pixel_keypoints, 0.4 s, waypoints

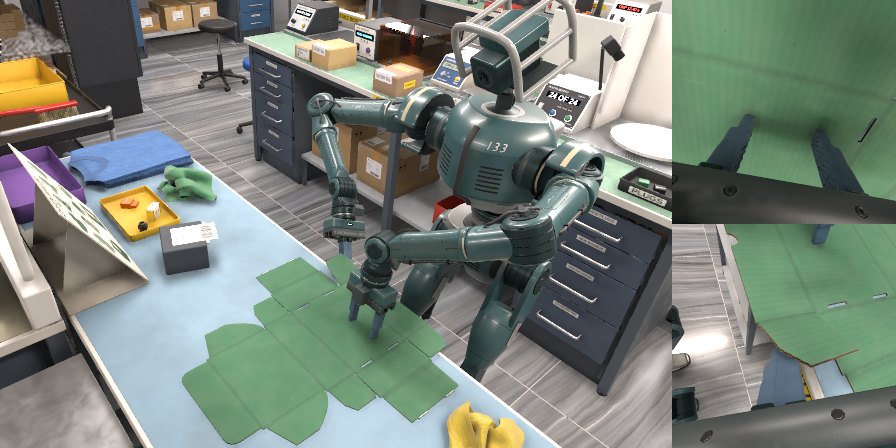R 26 110 1385, 4 98 -20, -78 -10 -62, 0. L 63 230 1200, -17 87 45, 64 45 -62, 60. Base. Camera 1726, 4 -83 -56

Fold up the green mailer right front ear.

R507485456515555465505555466 L537588503538666504515636503 B500500500
